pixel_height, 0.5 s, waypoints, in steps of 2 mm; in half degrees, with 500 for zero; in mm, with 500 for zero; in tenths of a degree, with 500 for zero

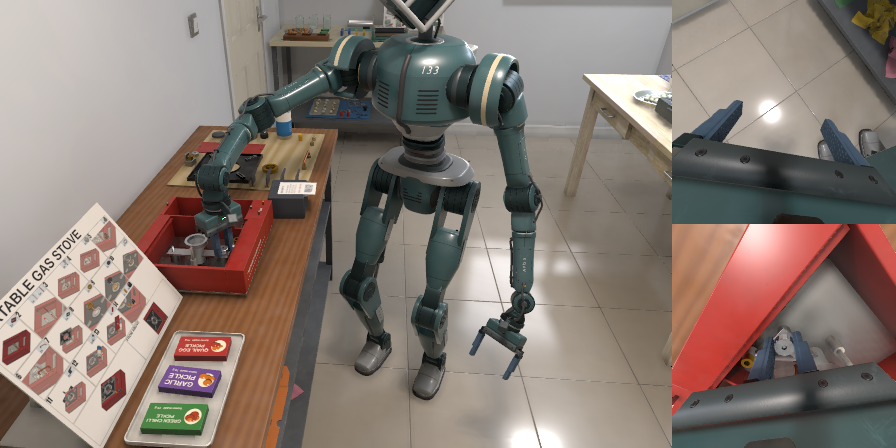R -299 760 1090, -1 100 0, -66 0 -75, 25. L 443 1150 1055, -41 84 -34, -60 2 80, 110. Base. Camera 1618, 0 53 85, 100 1 0

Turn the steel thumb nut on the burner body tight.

R222249428499578501475 L489362234 B500500500
